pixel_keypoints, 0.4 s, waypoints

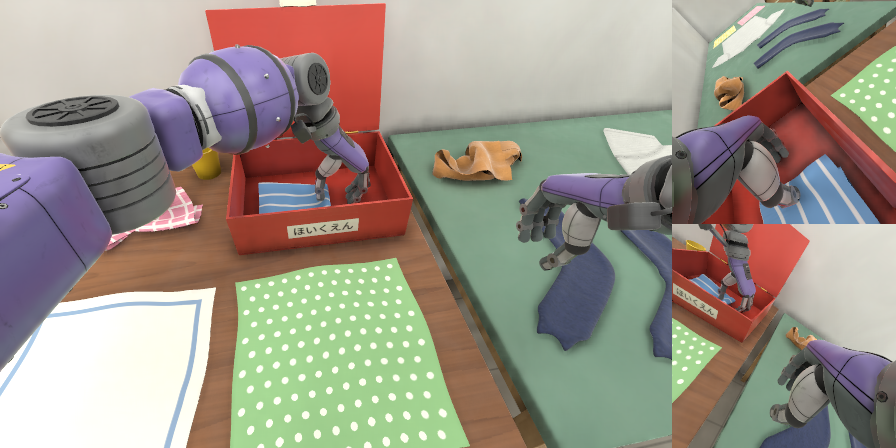R 261 29 405, 0 70 72, -8 -72 69, 29, tips 15 25 124, 21 69 125, 4 69 125, -13 70 122. L 1 -53 609, -25 70 67, -96 -7 -28, 44, tips 15 -17 124, 21 -76 125, 4 -77 125, -12 -77 121. Base. Head 6 46. Camera 433, 0 -70 -72

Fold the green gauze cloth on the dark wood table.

Rt500500500i500500500m500500500r500500500 L515367483487451494522451488t500500500i500499500m500500500r500500500
